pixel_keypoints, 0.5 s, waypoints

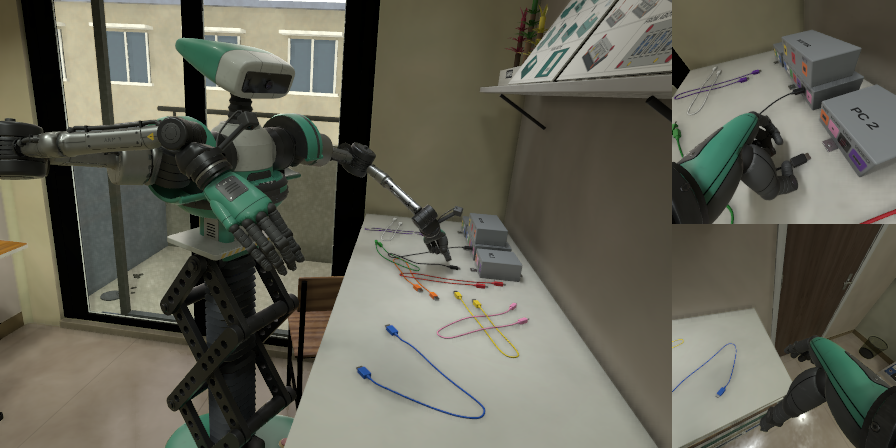R -97 36 717, 32 78 54, 61 27 -75, 96, tips 15 -12 123, 21 106 124, 4 106 125, -13 107 122, -28 104 102. L 384 117 1521, 42 89 20, -14 28 -95, 15, tips 17 -26 106, 17 -68 108, 6 -43 74, -10 -40 66, -21 -39 59. Base. Camera 568, 5 -96 -29

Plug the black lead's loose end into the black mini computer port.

R407440500 L594500501608550501607544501t499500501m500500500r500500500l500500500 B500500500
